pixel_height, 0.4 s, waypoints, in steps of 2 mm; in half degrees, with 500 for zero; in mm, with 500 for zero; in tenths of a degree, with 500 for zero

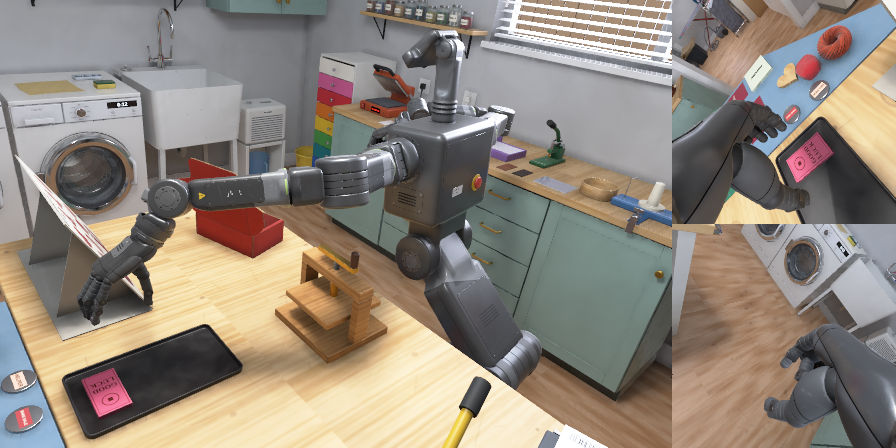R 216 603 1755, -5 100 2, -92 -5 39, 26, tips 15 19 125, 15 75 126, 6 44 74, -10 40 66, -21 39 60. L -336 579 734, 6 99 -8, 86 -1 52, 77, tips 15 -1 124, 21 -93 125, 4 -93 125, -12 -93 122, -28 -95 107. Base. Camera 1522, 4 46 89, 100 -10 0

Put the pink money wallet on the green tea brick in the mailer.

R377155460500500500499i500499500m500499500r500500500l501500499 L101364429499486500501t500500500i500500500m500500500r500500500l500500500
